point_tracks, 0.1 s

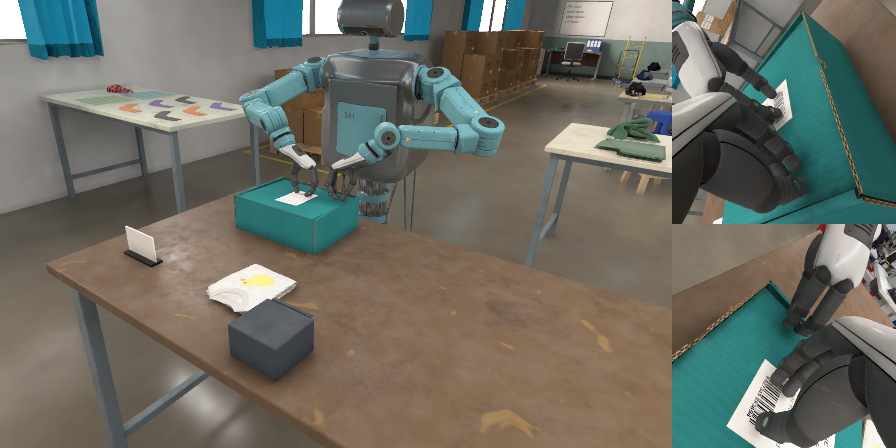R -99 -102 1365, -6 92 38, 84 25 -48, 27, tips 15 26 125, 22 69 126, 4 68 125. L 11 -82 1332, -17 96 20, 96 21 -18, 5, tips 15 -37 124, 21 -57 125, 4 -57 125. Base. Camera 1395, 3 -91 -42
0: (303.5, 149.9, 1.320)
1: (295.8, 187.5, 1.377)
2: (308.5, 190.8, 1.354)
3: (0.015, 0.026, 0.125)
4: (0.022, 0.069, 0.126)
5: (0.004, 0.068, 0.125)
10: (346.1, 154.4, 1.308)
11: (342.9, 195.9, 1.330)
12: (334.6, 194.2, 1.335)
13: (0.015, -0.037, 0.124)
14: (0.021, -0.057, 0.125)
15: (0.004, -0.057, 0.125)
base: (0.000, 0.000, 0.000)

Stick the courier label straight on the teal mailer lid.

0: (305.6, 150.3, 1.332)
1: (298.1, 187.6, 1.388)
2: (310.9, 190.8, 1.367)
3: (0.016, 0.025, 0.125)
4: (0.022, 0.068, 0.126)
5: (0.004, 0.068, 0.126)
10: (345.9, 155.9, 1.309)
11: (342.8, 197.3, 1.331)
12: (334.4, 195.5, 1.335)
13: (0.014, -0.037, 0.124)
